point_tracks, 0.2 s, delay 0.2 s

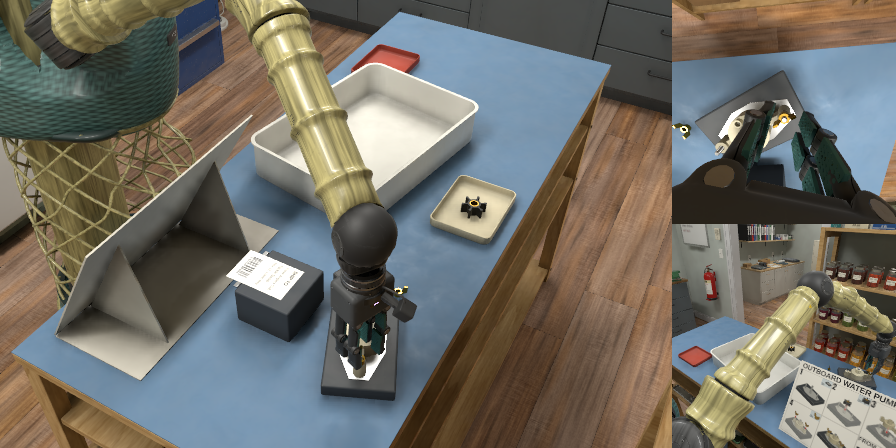R 38 186 1126, 0 74 67, -78 42 -47, 34. Base. Camera 989, 0 -75 -67
0: (361.3, 290.3, 1.046)
1: (372.4, 334.4, 1.139)
2: (345.8, 351.8, 1.114)
base: (0.000, 0.000, 0.000)

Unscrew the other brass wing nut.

0: (361.2, 296.5, 1.054)
1: (376.2, 349.9, 1.132)
2: (341.6, 346.9, 1.136)
